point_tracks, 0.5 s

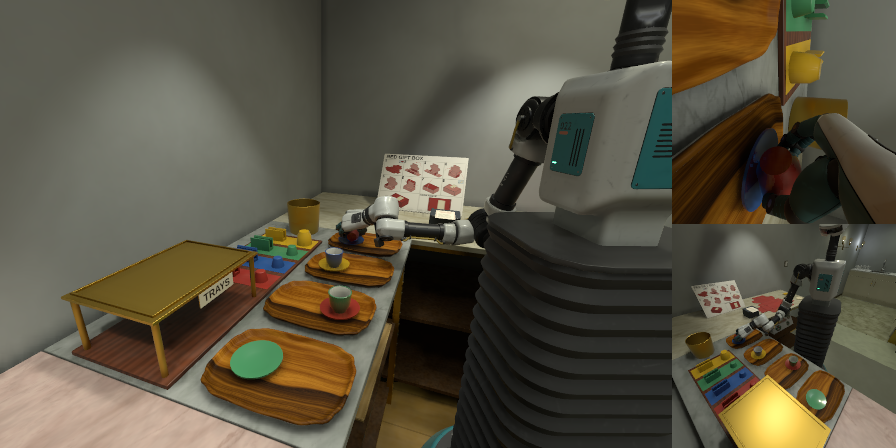R 60 35 1149, 5 37 93, -100 -4 7, 44, tips 16 18 125, 24 76 125, 6 77 125, -10 40 58, -21 39 53. Base. Camera 445, 2 -95 -32
0: (351.4, 220.4, 1.037)
1: (360.1, 232.9, 1.146)
2: (342.7, 232.2, 1.151)
3: (0.016, 0.018, 0.125)
4: (0.024, 0.076, 0.125)
5: (0.006, 0.077, 0.125)
6: (-0.010, 0.040, 0.058)
7: (-0.021, 0.039, 0.053)
base: (0.000, 0.000, 0.000)

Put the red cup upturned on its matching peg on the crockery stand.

0: (347.9, 203.1, 1.031)
1: (354.6, 222.7, 1.131)
2: (341.1, 220.7, 1.137)
3: (0.016, 0.039, 0.119)
4: (0.023, 0.066, 0.123)
5: (0.006, 0.064, 0.122)
6: (-0.011, 0.042, 0.057)
7: (-0.021, 0.041, 0.051)
